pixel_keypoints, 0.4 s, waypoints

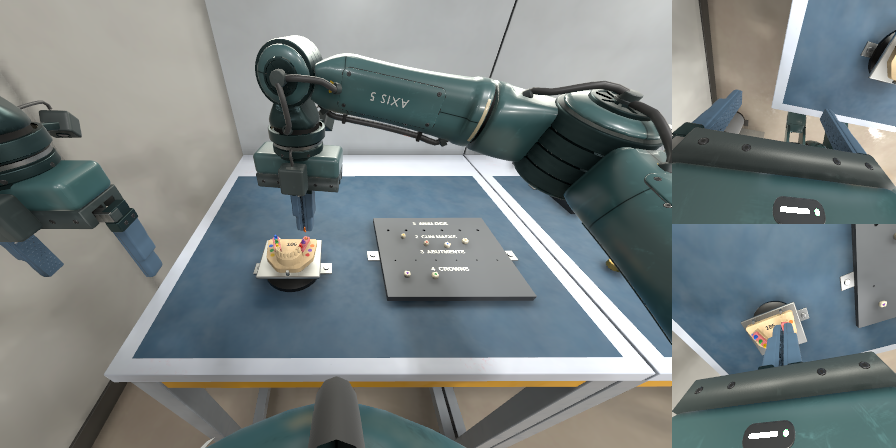R -49 -4 408, 0 78 63, 99 9 -11, 2. L -276 47 296, 0 77 64, 100 0 0, 110. Base. Head 0 40. Camera 350, 0 -77 -64

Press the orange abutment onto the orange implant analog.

R462393509464498507474499508 L181420499 B500500500
